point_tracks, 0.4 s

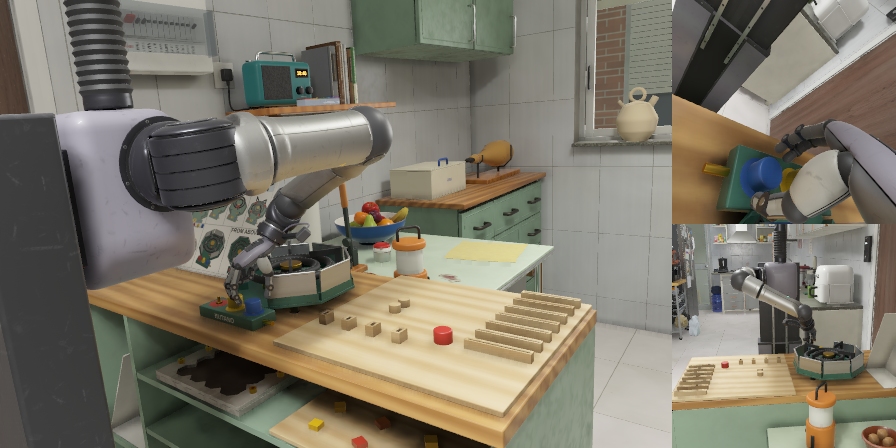R -165 143 1021, 7 98 16, -93 12 -34, 44, tips 12 11 104, 20 68 105, 5 68 105, -8 35 51. Base. Camera 390, -8 -98 -20
0: (245.9, 235.9, 1.001)
1: (267.7, 292.4, 1.032)
2: (235.6, 297.9, 1.010)
3: (0.012, 0.011, 0.104)
4: (0.020, 0.068, 0.105)
5: (0.005, 0.068, 0.105)
6: (-0.008, 0.035, 0.051)
base: (0.000, 0.000, 0.000)

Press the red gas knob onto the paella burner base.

0: (256.7, 223.0, 0.984)
1: (278.6, 281.1, 1.013)
2: (245.9, 286.0, 0.994)
3: (0.013, 0.010, 0.104)
5: (0.005, 0.067, 0.105)
6: (-0.008, 0.034, 0.055)
